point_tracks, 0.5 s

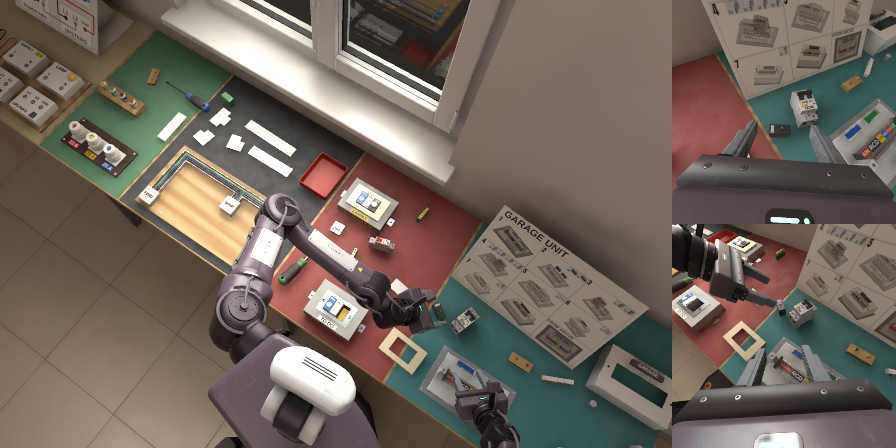R 329 381 1298, -9 -38 92, 99 -11 5, 50. L 272 232 1421, 68 6 73, 31 88 -36, 75. Base. Camera 1508, 1 -38 -92
0: (484.0, 409.9, 1.187)
1: (453.1, 377.6, 1.296)
2: (480.6, 374.1, 1.300)
10: (409.3, 310.5, 1.334)
11: (441.4, 324.4, 1.404)
12: (428.4, 291.9, 1.438)
base: (0.000, 0.000, 0.000)

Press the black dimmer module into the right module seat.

0: (484.1, 409.9, 1.188)
1: (453.2, 377.6, 1.296)
2: (480.7, 374.2, 1.300)
10: (414.7, 311.2, 1.371)
11: (445.3, 321.4, 1.444)
12: (432.5, 293.1, 1.474)
base: (0.000, 0.000, -0.001)
